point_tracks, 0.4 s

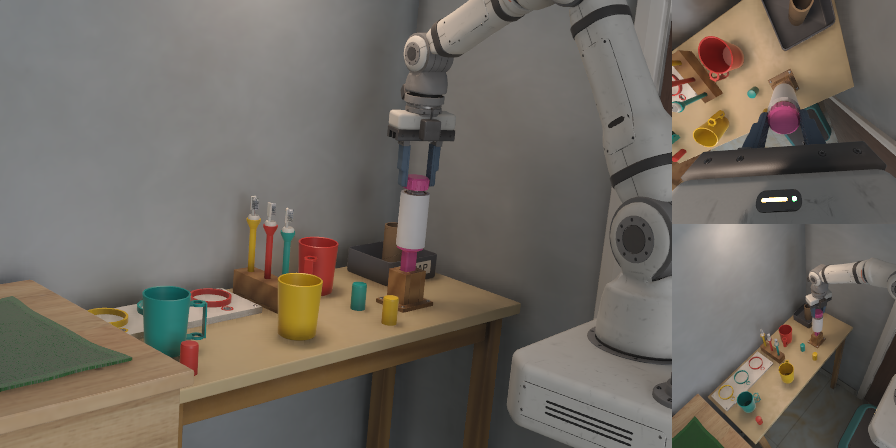R 144 -80 1999, -8 96 25, 93 -2 36, 43. Base. Camera 645, 7 -97 -25
0: (422.2, 111.5, 1.969)
1: (399.6, 178.1, 1.988)
2: (431.6, 178.0, 2.011)
base: (0.000, 0.000, 0.000)

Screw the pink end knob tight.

0: (422.3, 111.6, 1.970)
1: (402.1, 175.6, 2.011)
2: (429.2, 180.7, 1.987)
